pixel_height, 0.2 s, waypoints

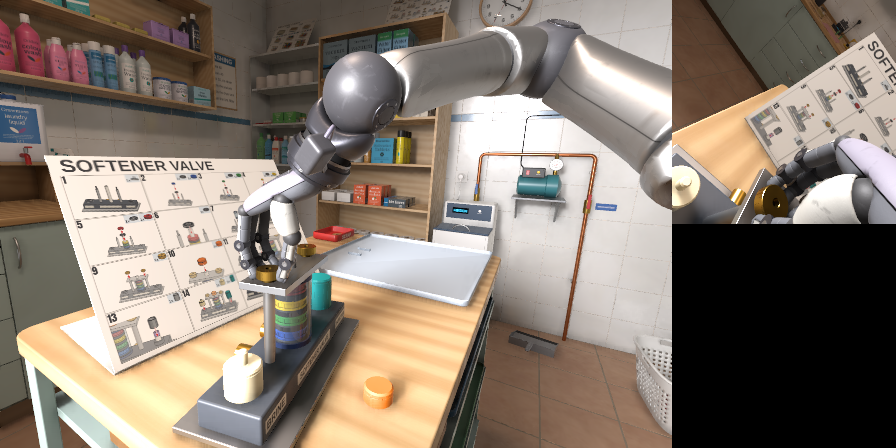R -69 120 342, 1 100 0, -90 1 43, 19, tips 13 24 104, 19 56 105, 4 55 105, -11 49 102. Base. Camera 271, 0 19 98, 100 -3 0

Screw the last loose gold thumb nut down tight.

R267268151501567501485t501515496i499490497m500496499r500500500 B500500500
